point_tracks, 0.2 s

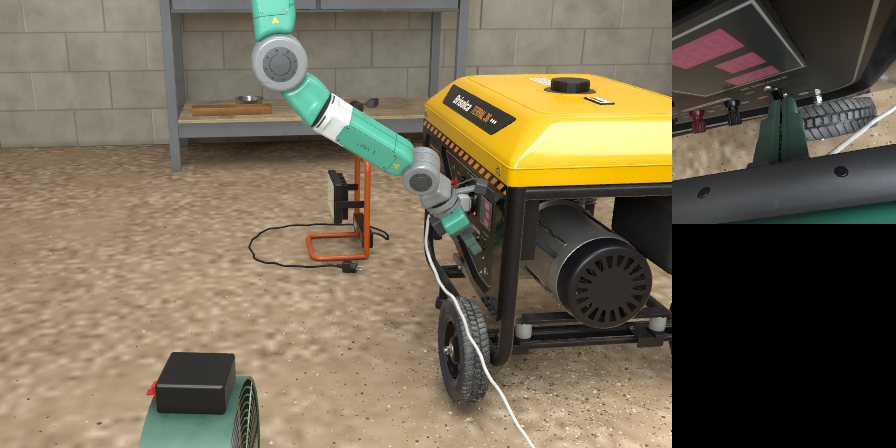R 291 48 1563, 55 68 48, 12 51 -85, 0. Base. Camera 912, 0 -95 -32
0: (445.9, 206.5, 1.505)
1: (472.2, 243.4, 1.571)
2: (474.8, 248.5, 1.554)
base: (0.000, 0.000, 0.000)

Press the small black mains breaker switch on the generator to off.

0: (445.9, 206.4, 1.506)
1: (471.8, 242.5, 1.575)
2: (475.1, 249.0, 1.553)
